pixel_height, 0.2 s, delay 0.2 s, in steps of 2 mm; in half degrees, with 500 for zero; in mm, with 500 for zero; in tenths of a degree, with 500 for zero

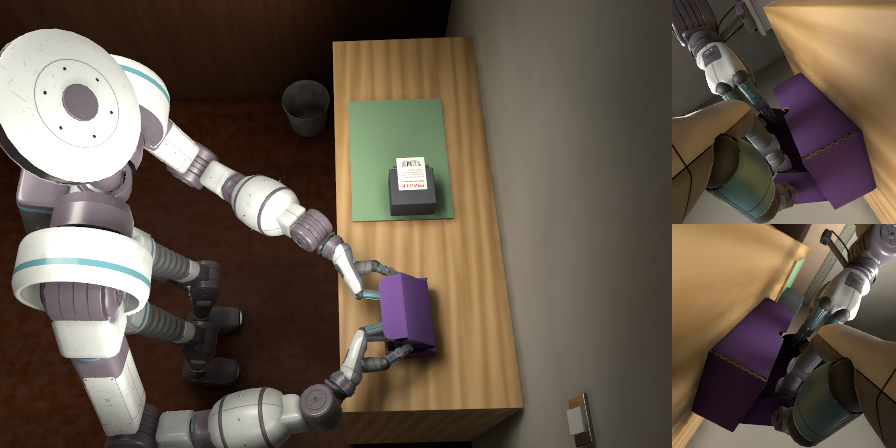R 115 1489 368, 98 9 19, -19 0 98, 0, tips 21 46 152, 31 64 154, 7 65 152. L 105 1490 521, 99 10 -4, 4 0 100, 0, tips 21 -45 152, 29 -64 154, 6 -64 152. Base. Camera 2393, -3 91 42, 100 3 0

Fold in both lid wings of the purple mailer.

R401344447500496496500t503514496i499488495m500499499 L394281447500504496500t502487496i500512495m500500500 B500500500
